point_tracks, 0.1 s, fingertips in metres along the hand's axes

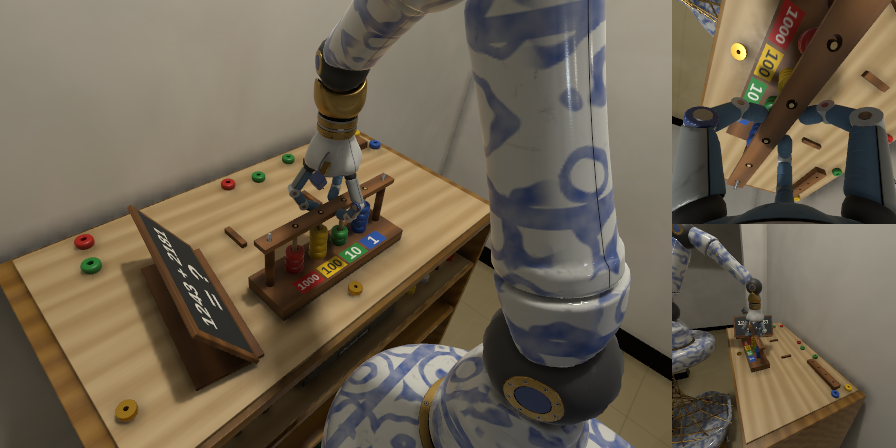R -12 -26 716, -9 77 64, -71 -50 50, 36, tips 0 -28 133, 22 13 132, -21 13 132. Base. Camera 570, 10 -76 -64
0: (333.8, 147.0, 0.640)
1: (339.4, 216.0, 0.702)
2: (316.7, 200.5, 0.730)
3 thumb: (0.000, -0.028, 0.133)
4 index: (0.022, 0.013, 0.132)
5 middle: (-0.021, 0.013, 0.132)
base: (0.000, 0.000, 0.000)

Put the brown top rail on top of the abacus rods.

0: (333.6, 148.2, 0.641)
1: (339.0, 216.7, 0.704)
2: (316.9, 201.6, 0.731)
3 thumb: (0.000, -0.027, 0.133)
